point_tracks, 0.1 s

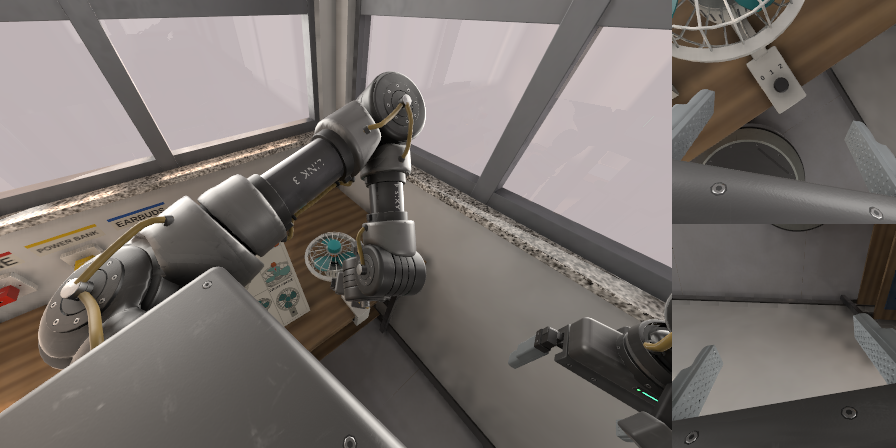R 312 225 301, 0 71 70, -77 -45 45, 110. L 63 180 598, 7 38 92, 98 13 -13, 110. Base. Head 40 45. Camera 708, 0 -71 -70
0: (657.5, 367.5, 0.217)
1: (633.5, 432.5, 0.272)
2: (512.6, 355.7, 0.331)
10: (360.2, 284.6, 0.487)
11: (383.1, 294.6, 0.589)
12: (334.7, 286.4, 0.606)
base: (0.000, 0.000, 0.000)
head: (0.691, 0.779)

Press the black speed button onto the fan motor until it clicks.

done
